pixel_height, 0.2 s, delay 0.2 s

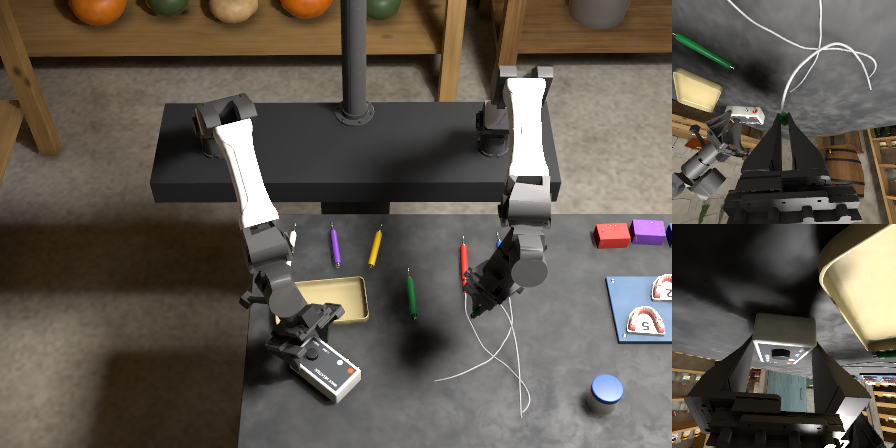R -85 1465 863, 47 79 -39, 65 0 76, 75. L 225 1365 892, -46 84 -30, 73 16 -67, 10. Camera 1496, -2 78 62, 100 2 0

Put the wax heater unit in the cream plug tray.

R308352027500500500500 L479307131500500500490
